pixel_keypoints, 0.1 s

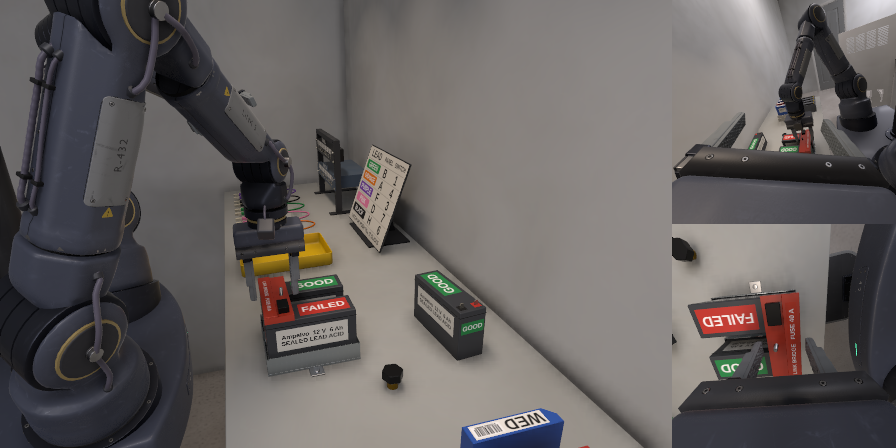R -107 112 745, 4 94 35, -97 12 -21, 60. L -226 -224 889, 45 36 -82, -82 54 -21, 110. Camera 484, -4 -94 -35

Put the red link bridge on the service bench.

R431507506461598506414609506 L377325500362360500417314500
